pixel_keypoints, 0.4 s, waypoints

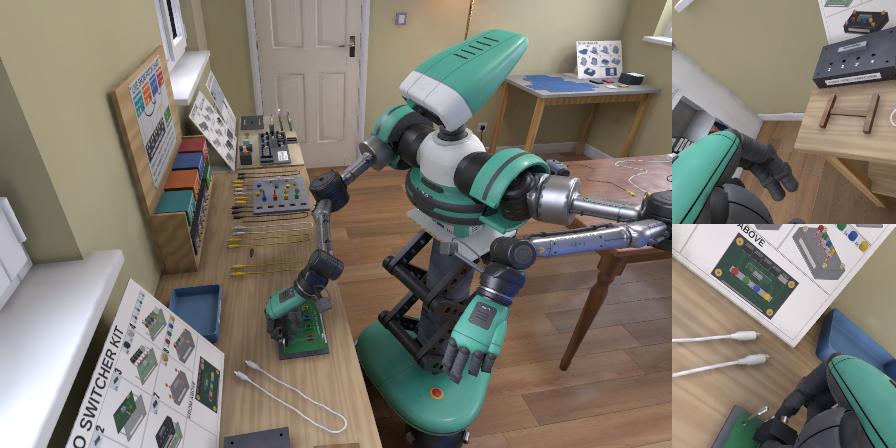R -128 270 991, -2 85 53, -99 7 -15, 8, tips 15 31 124, 15 62 126, 7 45 63, -10 42 56, -22 42 51. L 218 251 728, -2 84 54, 59 -42 68, 22, tips 15 -28 124, 24 -65 125, 7 -65 125, -10 -40 66, -21 -39 59. Base. Camera 805, 1 -84 -54

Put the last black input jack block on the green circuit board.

R444612503451667503443668504t501514496i502486496m500500500r500500501l500500500 L634636500624698498617718503t500500500i500501500l500500500 B500500500
